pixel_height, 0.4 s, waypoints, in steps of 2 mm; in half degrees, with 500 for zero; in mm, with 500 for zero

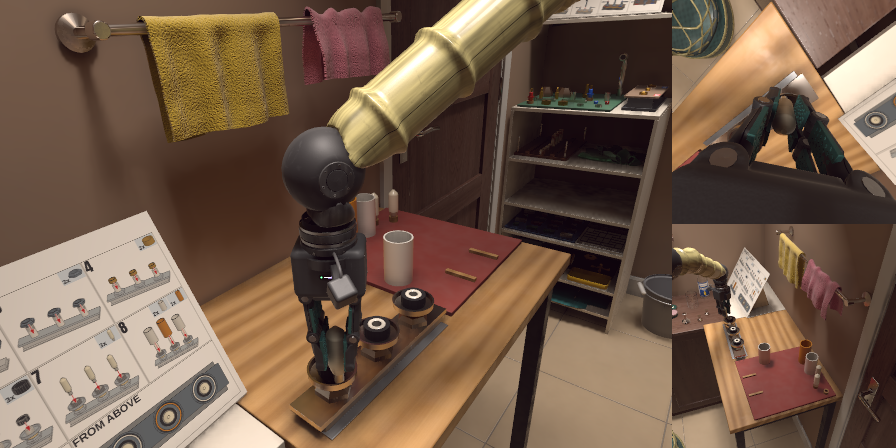R -22 364 439, 0 100 0, -99 0 11, 21. Camera 1315, -2 41 91, 100 6 0

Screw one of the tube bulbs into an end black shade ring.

R336346475501435500514
